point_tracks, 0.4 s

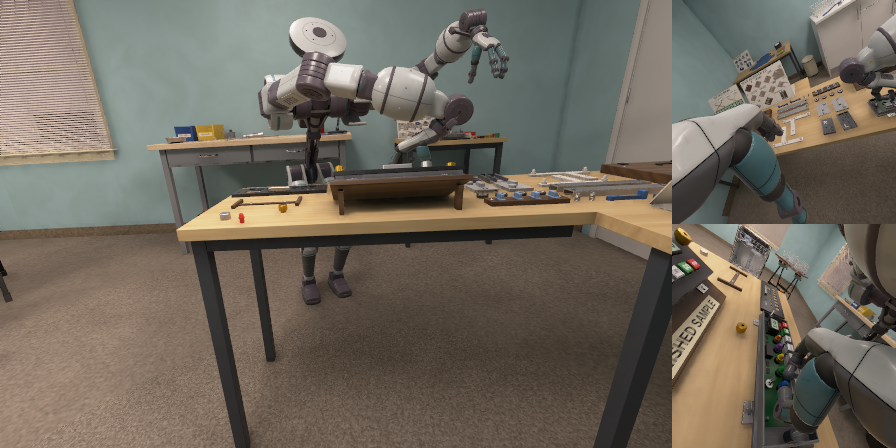R 235 -151 1005, -5 93 36, -91 -19 36, 6, tips 24 38 133, 26 76 136, 9 54 85. L 584 -582 1194, 5 95 31, -31 -28 91, 119, tips 22 14 152, 30 -130 154, 6 -130 154. Base. Camera 969, -5 -95 -31
0: (411.0, 140.4, 0.961)
1: (409.9, 178.1, 1.000)
2: (402.0, 177.1, 1.010)
3: (0.024, 0.038, 0.133)
4: (0.026, 0.076, 0.136)
5: (0.009, 0.054, 0.085)
10: (486.2, 40.8, 1.156)
11: (470.4, 78.1, 1.257)
12: (496.9, 72.3, 1.130)
13: (0.022, 0.014, 0.152)
14: (0.030, -0.130, 0.154)
15: (0.006, -0.130, 0.154)
base: (0.000, 0.000, 0.000)

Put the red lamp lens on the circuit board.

0: (410.3, 134.0, 0.955)
1: (409.0, 172.2, 0.994)
2: (401.5, 171.3, 1.003)
3: (0.024, 0.040, 0.133)
4: (0.026, 0.077, 0.135)
5: (0.009, 0.054, 0.092)
10: (486.3, 40.7, 1.156)
11: (470.5, 78.0, 1.257)
12: (497.0, 72.3, 1.130)
